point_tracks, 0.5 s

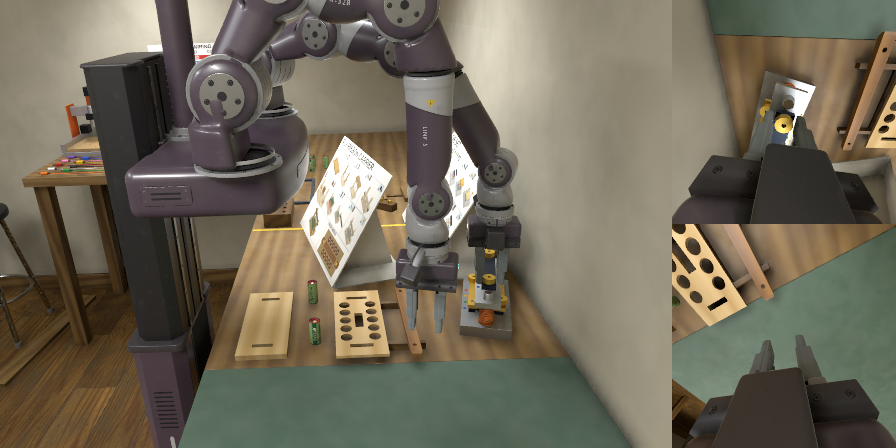R 150 163 884, 4 92 39, 97 6 -24, 33. L 306 104 1050, 4 93 38, -99 -2 15, 31. Base. Camera 1488, -3 -92 -39
0: (426.6, 256.3, 0.837)
1: (408.8, 318.8, 0.890)
2: (440.6, 322.2, 0.877)
10: (493.0, 219.2, 1.005)
11: (475.4, 274.7, 1.054)
12: (501.7, 275.5, 1.046)
base: (0.000, 0.000, 0.000)

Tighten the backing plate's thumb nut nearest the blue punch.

0: (426.6, 256.2, 0.837)
1: (408.8, 318.7, 0.890)
2: (440.6, 322.1, 0.877)
10: (493.4, 219.1, 1.005)
11: (484.5, 280.4, 1.030)
12: (492.3, 269.9, 1.070)
